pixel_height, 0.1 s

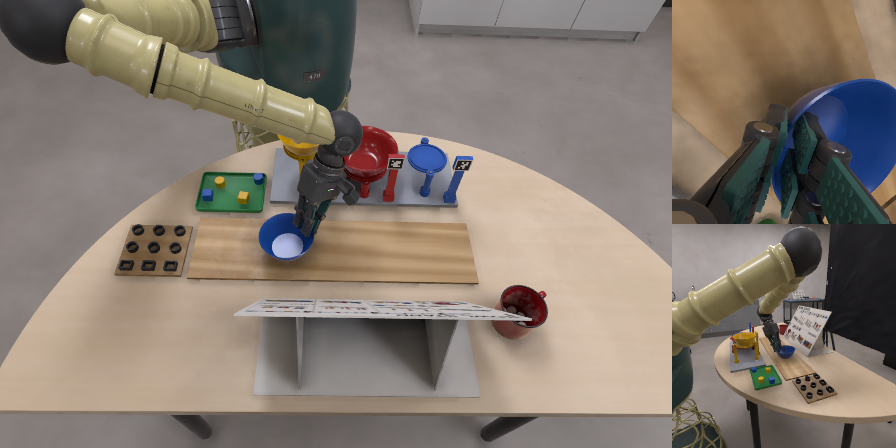R -39 769 554, -29 93 -24, -71 -37 -59, 8. Camera 827, 3 81 58, 100 -4 0

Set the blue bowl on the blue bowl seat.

R305216080500500500493
